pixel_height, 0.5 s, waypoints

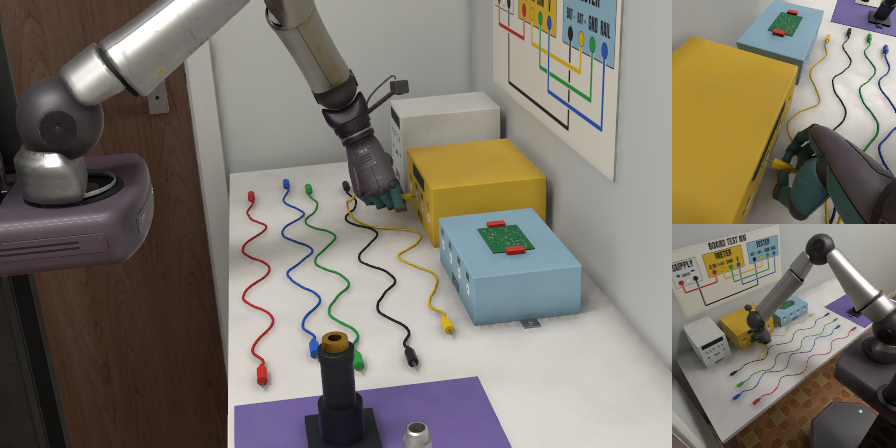R 74 576 1488, 38 83 41, 9 40 -91, 2, tips 17 34 106, 18 58 108, 7 45 63, -10 43 56, -22 42 51. Base. Camera 608, -3 38 93, 100 7 0

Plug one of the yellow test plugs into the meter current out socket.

R408200033500500500498t505530479i507473478m500500501r500500501l501500501 B500500500
